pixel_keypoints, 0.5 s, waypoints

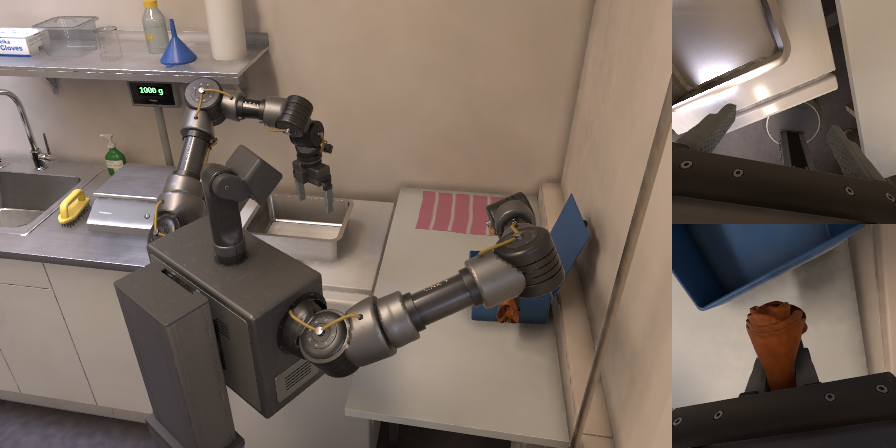R 411 206 1408, 5 82 57, 94 15 -30, 20. L -59 -62 1665, 9 86 49, 67 31 -67, 110. Base. Camera 1055, -4 -84 -54

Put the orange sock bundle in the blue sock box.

R685512518673565521686567525 L474408500494477498463455502 B500500500
